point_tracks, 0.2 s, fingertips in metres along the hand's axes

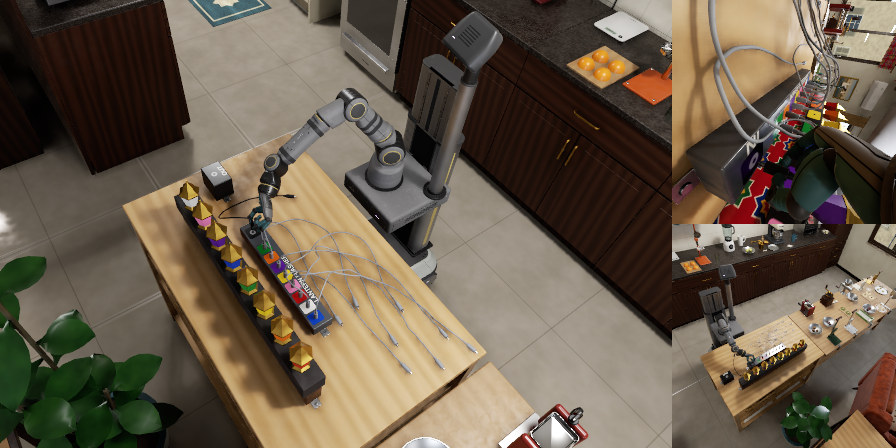R -274 11 1689, -74 65 18, 50 70 -51, 4, tips 15 26 91, 15 46 93, 6 38 53. Base. Camera 1444, 5 -60 -80
0: (276.6, 201.9, 1.668)
1: (248.5, 223.9, 1.695)
2: (251.5, 229.1, 1.683)
3 thumb: (0.015, 0.026, 0.091)
4 index: (0.015, 0.046, 0.093)
5 middle: (0.006, 0.038, 0.053)
base: (0.000, 0.000, 0.000)

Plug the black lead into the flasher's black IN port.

0: (275.8, 202.8, 1.668)
1: (248.7, 225.5, 1.699)
2: (251.3, 229.9, 1.688)
3 thumb: (0.015, 0.031, 0.089)
4 index: (0.017, 0.039, 0.089)
5 middle: (0.006, 0.038, 0.054)
